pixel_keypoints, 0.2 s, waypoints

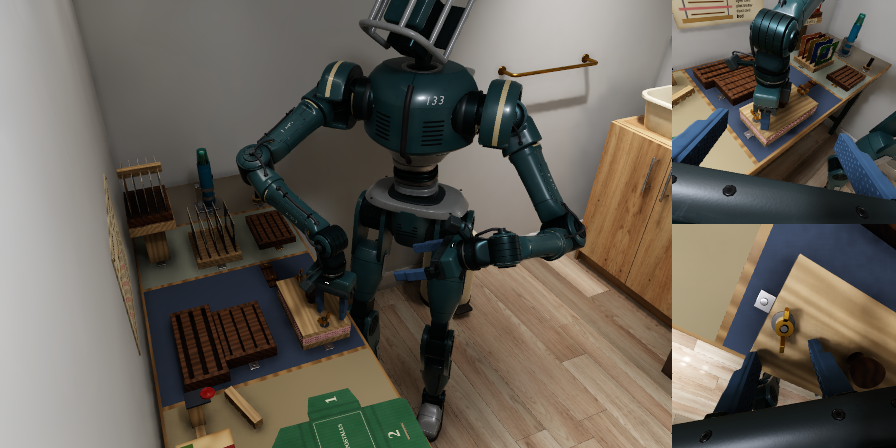R -10 212 1323, 0 83 55, -89 -25 38, 50. L 162 82 1179, -82 15 55, 44 -45 78, 110. Base. Camera 980, -1 -84 -55

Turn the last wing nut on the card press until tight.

R506573495519638495494624495 L624545500 B500500500
